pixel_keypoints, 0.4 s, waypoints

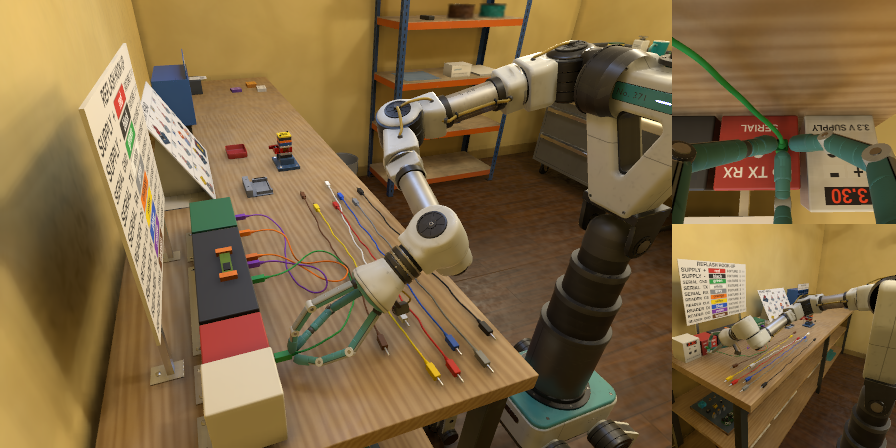R -64 202 650, -77 63 6, 2 12 -99, 8, tips 0 -14 199, 11 6 200, -5 2 197. Base. Camera 567, 0 -85 -53

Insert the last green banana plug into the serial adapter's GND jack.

R518617500461679505460693494t500500501i501501500m493505502 B500501500
